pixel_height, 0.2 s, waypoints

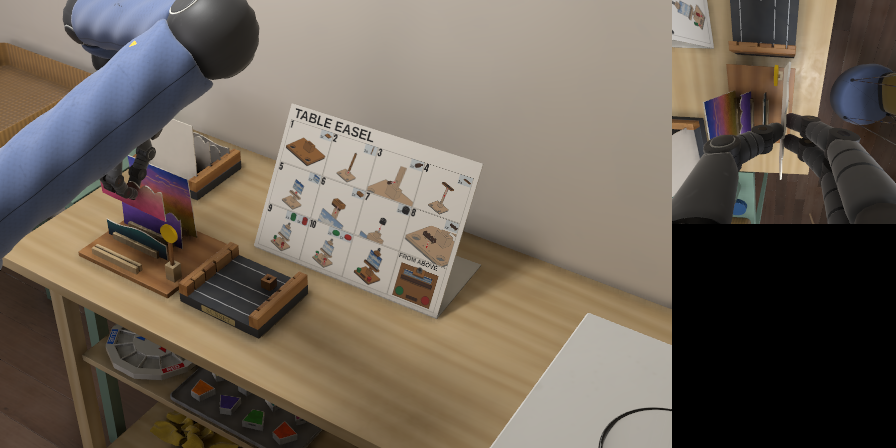R -384 1052 1570, -3 100 2, -56 0 -83, 0, tips 0 -11 176, 15 9 178, -15 9 178. Base. Camera 1269, 0 59 81, 100 0 0

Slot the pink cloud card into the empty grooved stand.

R153191216499500502500t500506497i500495498m500495498
